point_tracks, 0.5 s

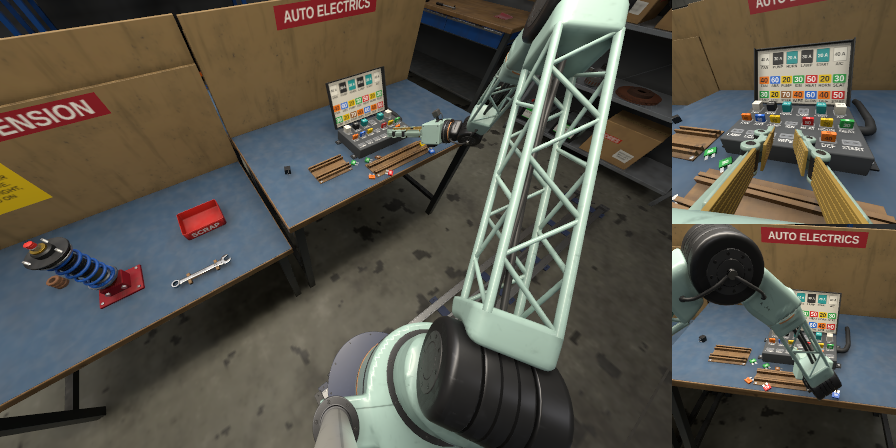R 283 -442 1078, -70 -26 67, 70 -44 56, 38. Base. Camera 1585, 0 -57 -82
0: (417.3, 130.8, 0.998)
1: (390.4, 132.5, 1.062)
2: (397.1, 130.0, 1.095)
base: (0.000, 0.000, 0.000)

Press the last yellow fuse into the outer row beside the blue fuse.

0: (435.5, 123.1, 0.993)
1: (410.4, 136.0, 1.084)
2: (417.6, 133.1, 1.111)
